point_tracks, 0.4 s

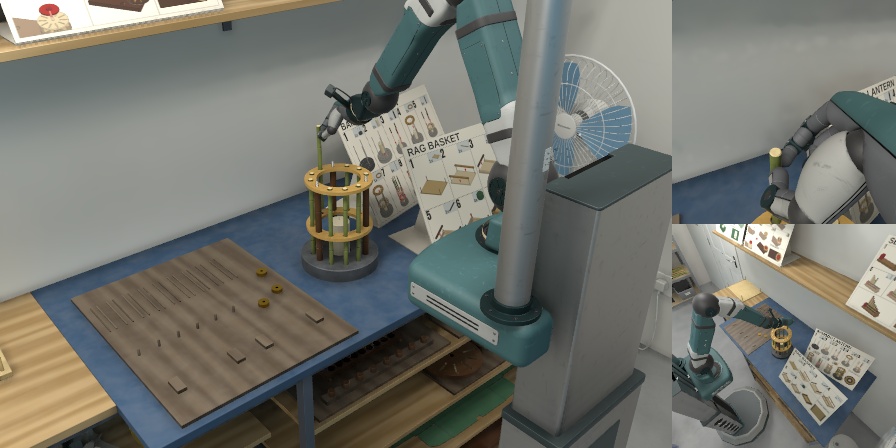R -38 -204 1618, -62 63 47, 9 -54 84, 0, tips 18 35 106, 19 54 108, 7 45 63. Base. Camera 1764, -2 -88 -48
0: (351.0, 98.8, 1.561)
1: (318.0, 137.2, 1.609)
2: (319.0, 133.5, 1.626)
3: (0.018, 0.035, 0.106)
4: (0.019, 0.054, 0.108)
5: (0.007, 0.045, 0.063)
base: (0.000, 0.000, 0.000)

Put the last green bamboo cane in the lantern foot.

0: (351.3, 100.5, 1.567)
1: (318.4, 139.0, 1.614)
2: (319.4, 135.5, 1.631)
3: (0.019, 0.042, 0.103)
4: (0.020, 0.046, 0.103)
5: (0.007, 0.044, 0.063)
